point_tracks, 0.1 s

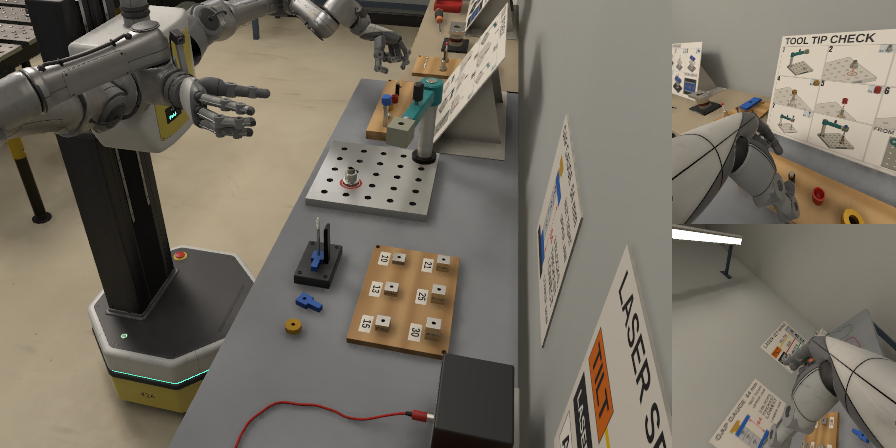R -134 -203 996, 99 9 -7, -11 53 -84, 104, tips 9 -10 133, 25 112 135, 7 113 135, -11 113 131. L 169 -439 1716, 26 95 16, -86 30 -41, 26, tips 15 -21 122, 17 -80 123, 6 -47 80, -11 -43 71. Base. Camera 1621, 0 -80 -60
0: (183.5, 95.3, 1.005)
1: (261.9, 88.1, 1.048)
2: (245.3, 115.0, 0.944)
3: (0.009, -0.010, 0.133)
4: (0.025, 0.112, 0.135)
5: (0.007, 0.113, 0.135)
6: (-0.011, 0.113, 0.131)
10: (383.6, 27.3, 1.697)
11: (387.4, 71.1, 1.706)
12: (400.6, 67.9, 1.725)
13: (0.015, -0.021, 0.122)
14: (0.017, -0.080, 0.123)
15: (0.006, -0.047, 0.080)
16: (-0.011, -0.043, 0.071)
base: (0.000, 0.000, 0.000)

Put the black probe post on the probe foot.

0: (183.8, 95.1, 1.004)
1: (262.2, 87.9, 1.048)
2: (245.6, 114.8, 0.944)
10: (383.5, 31.6, 1.711)
11: (388.0, 74.9, 1.722)
12: (400.8, 71.5, 1.742)
13: (0.014, -0.022, 0.122)
14: (0.016, -0.080, 0.123)
